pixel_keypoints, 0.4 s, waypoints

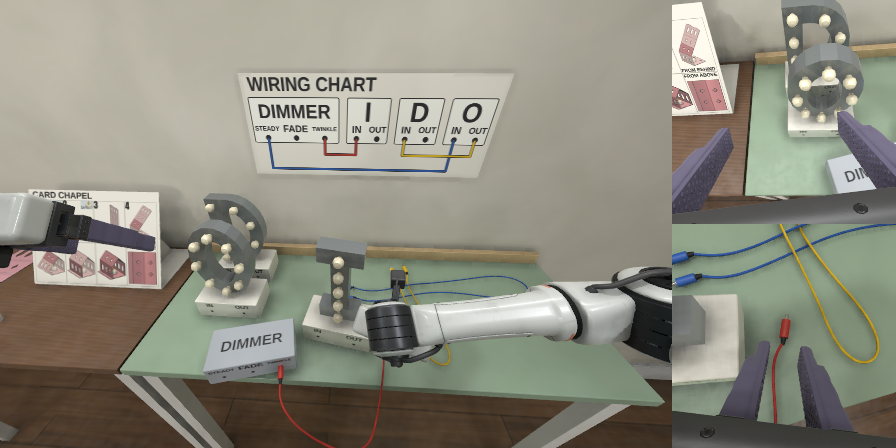R 129 253 540, 22 44 87, 91 24 -35, 31. L -367 33 379, -4 24 97, 100 -3 4, 111. Base. Head 2 34. Camera 588, 0 -83 -56

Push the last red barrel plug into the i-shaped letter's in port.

R556659531546656525566669526 L175504500
